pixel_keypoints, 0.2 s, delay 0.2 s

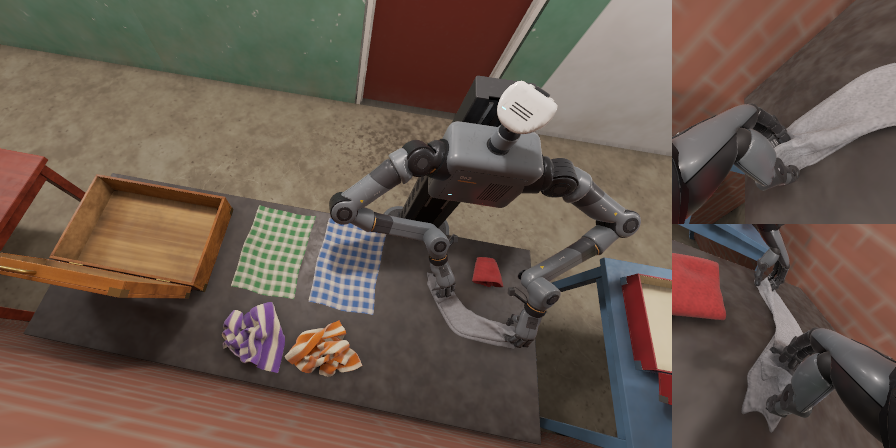R 408 229 1232, 1 45 89, 38 82 -42, 54, tips 17 11 124, 27 82 124, 6 82 125, -16 82 121. L 647 399 1174, -3 43 90, 19 -89 42, 36, tips 17 -21 124, 26 -73 125, 6 -73 124, -15 -73 121. Base. Camera 1999, 3 -39 -92

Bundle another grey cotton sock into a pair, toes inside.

R612569500598573498607594502t500500500i500500500m500501500r500499500 L695650477675647477676666481t500500500i500499500m500500500r500500501 B500500500
